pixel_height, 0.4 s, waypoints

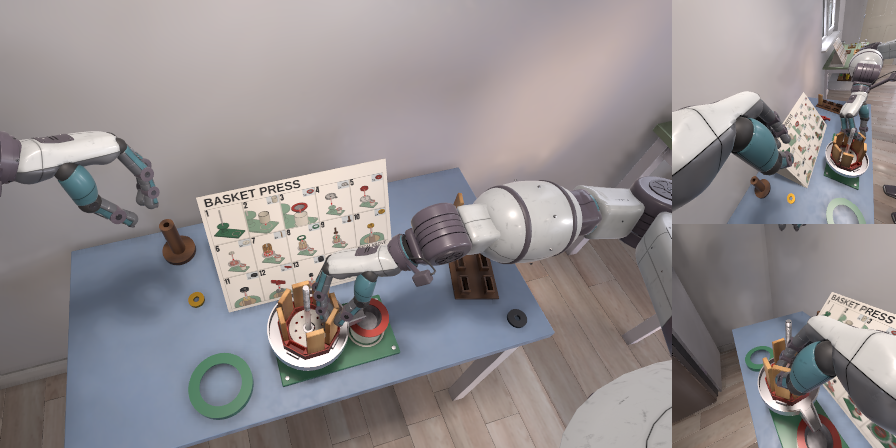R 16 789 329, -28 84 -47, -90 -6 43, 4, tips 22 46 153, 30 71 154, 6 70 155. L -288 555 400, 33 94 -11, -52 8 -85, 16, tips 22 -40 153, 30 -76 155, 6 -76 154. Base. Camera 1018, 2 83 56, 100 -3 0

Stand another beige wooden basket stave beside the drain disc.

R333317210499501499496t502517494i499491496m500493497 L135206463500500500501t500500500i500499500m500500500 B500500500
